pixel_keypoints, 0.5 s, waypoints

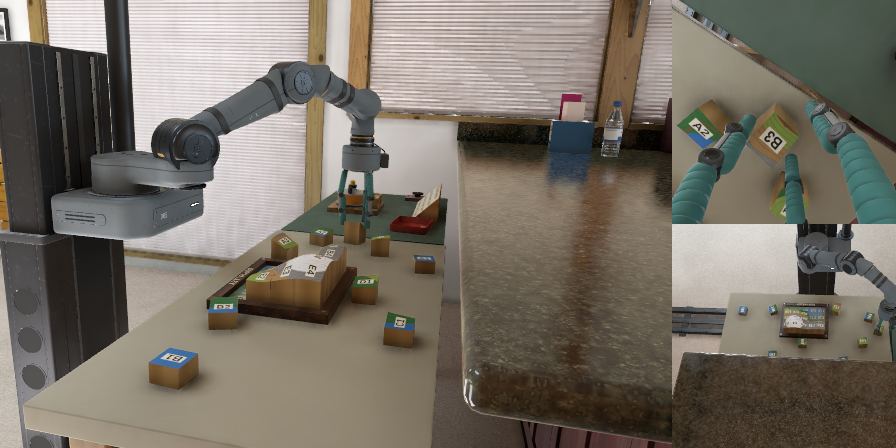R 60 -10 1373, -4 97 23, 46 -19 87, 66. Base. Camera 361, 4 -97 -23

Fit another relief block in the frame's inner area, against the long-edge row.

R523430501518497517524494485
